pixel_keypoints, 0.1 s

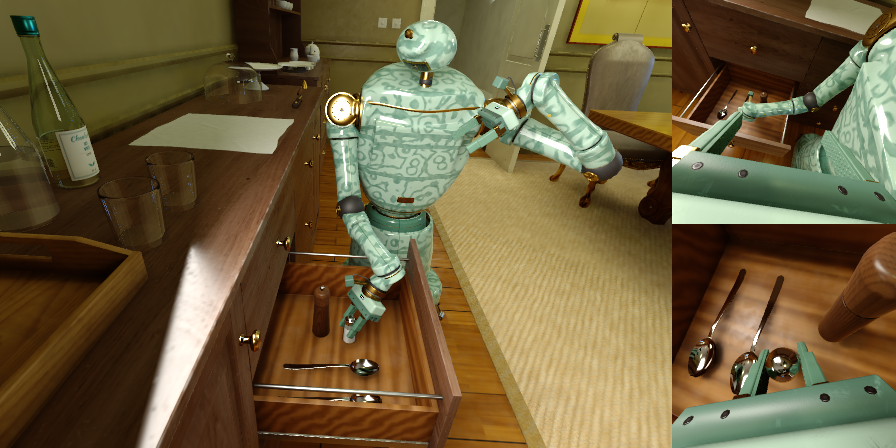R 33 297 993, -53 83 19, -44 -45 78, 37. L 335 -218 913, -79 54 28, -2 -48 88, 110. Camera 833, 4 -87 -49

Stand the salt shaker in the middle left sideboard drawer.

R533604501512658516509651487 L668333501618367501635387501
